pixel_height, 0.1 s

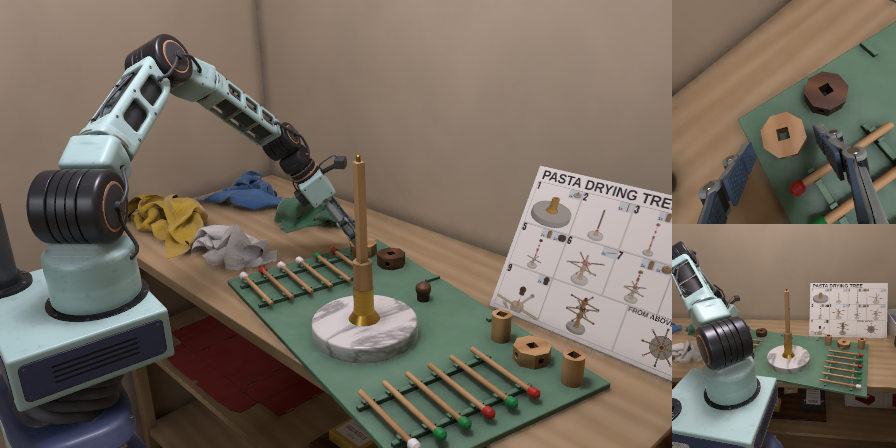R 9 631 1481, 53 84 10, 18 0 -98, 78. Base. Camera 700, -2 38 93, 100 5 0

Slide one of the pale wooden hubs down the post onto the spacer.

R358239047500501499500
